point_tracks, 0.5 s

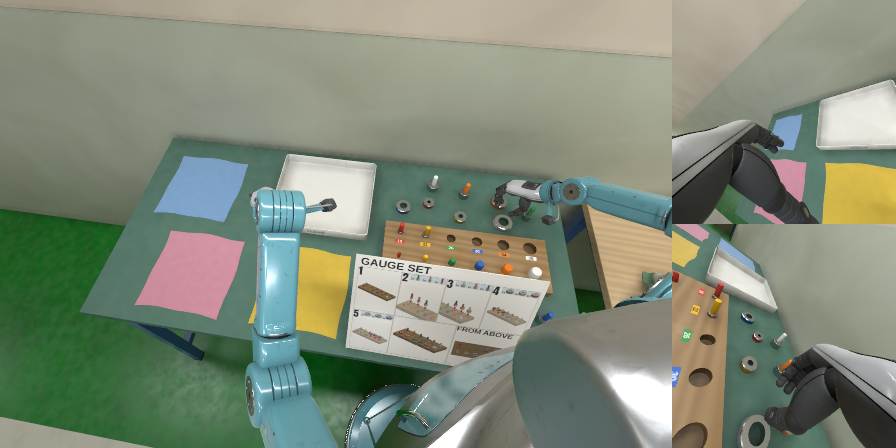R 501 -48 1055, -2 49 87, -62 -69 37, 30, tips 15 24 124, 21 69 125, 4 70 125. L -126 2 754, 2 52 86, 55 71 -44, 96, tips 15 12 123, 21 -106 124, 4 -106 125. Base. Camera 1834, -2 -52 -86
0: (524.7, 182.8, 0.950)
1: (511.8, 212.5, 1.045)
2: (498.2, 201.0, 1.064)
3: (0.015, 0.024, 0.124)
4: (0.021, 0.069, 0.125)
5: (0.004, 0.070, 0.125)
10: (264.6, 189.7, 0.651)
11: (289.0, 243.9, 0.728)
12: (262.5, 204.9, 0.779)
13: (0.015, 0.012, 0.123)
14: (0.021, -0.106, 0.124)
15: (0.004, -0.106, 0.125)
base: (0.000, 0.000, 0.000)

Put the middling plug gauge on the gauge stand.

0: (555.0, 178.3, 0.961)
1: (538.0, 208.6, 1.056)
2: (528.2, 194.9, 1.078)
10: (264.7, 189.7, 0.651)
11: (289.0, 243.9, 0.728)
12: (262.5, 204.9, 0.779)
